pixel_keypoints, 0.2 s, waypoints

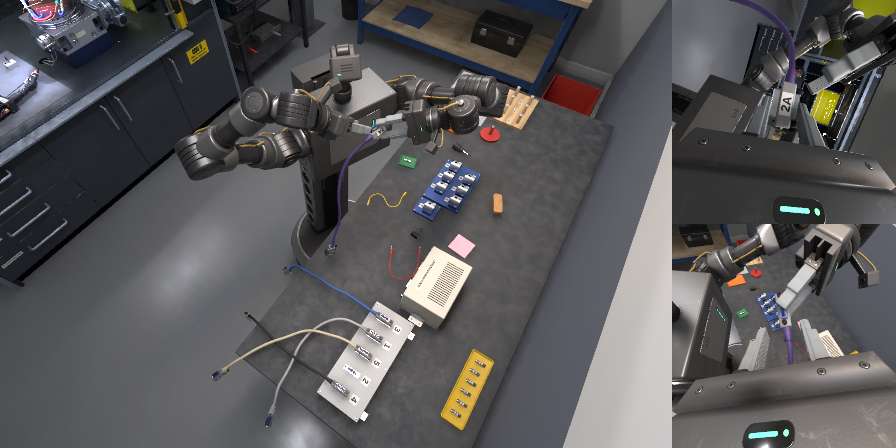R 62 -253 999, 76 1 65, 57 47 -67, 44. L 127 -258 1039, -91 6 42, -37 -57 -73, 35. Base. Camera 1332, -2 -52 -85

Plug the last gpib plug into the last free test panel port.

R496343516522351515537362516 L590346500544347503548366496 B500500500
